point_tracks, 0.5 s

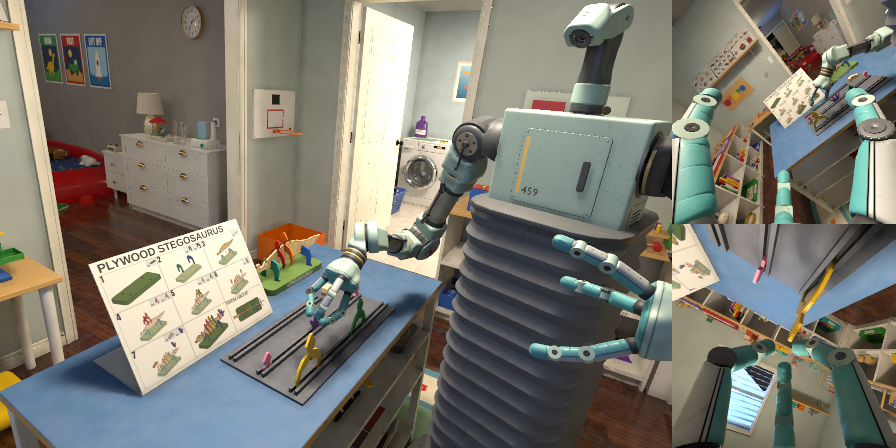R -40 208 907, -51 73 -46, 82 24 -51, 24, tips 0 -20 147, 17 10 147, -17 10 146. L 298 92 531, -76 -20 62, 64 -4 77, 142, tips 0 82 147, 71 -41 147, -71 -41 147. Base. Camera 652, 7 -94 -32
0: (343.3, 272.5, 0.962)
1: (309.8, 310.4, 0.918)
2: (325.1, 317.3, 0.895)
3: (0.000, -0.020, 0.147)
4: (0.017, 0.010, 0.147)
5: (-0.017, 0.010, 0.146)
10: (673.4, 323.8, 0.456)
11: (569.1, 282.4, 0.593)
12: (543.7, 304.2, 0.468)
13: (0.000, 0.082, 0.147)
14: (0.071, -0.041, 0.147)
15: (-0.071, -0.041, 0.147)
base: (0.000, 0.000, 0.000)

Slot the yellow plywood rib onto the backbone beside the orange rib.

0: (343.1, 275.1, 0.952)
1: (310.7, 314.5, 0.904)
2: (326.9, 321.1, 0.883)
3: (0.000, -0.019, 0.146)
5: (-0.016, 0.010, 0.147)
10: (673.7, 323.6, 0.456)
11: (569.3, 282.4, 0.593)
12: (544.0, 303.9, 0.469)
